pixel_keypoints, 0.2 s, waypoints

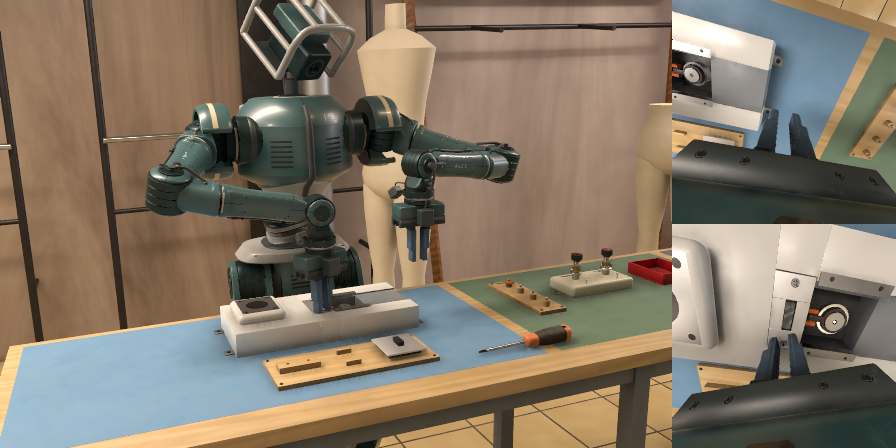R -29 174 1430, 4 97 23, 74 -18 65, 14. L 186 71 1521, 2 97 23, 94 -10 33, 17. Base. Camera 556, -3 -97 -23

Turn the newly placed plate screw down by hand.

R483540500483624497488616503 B500500500
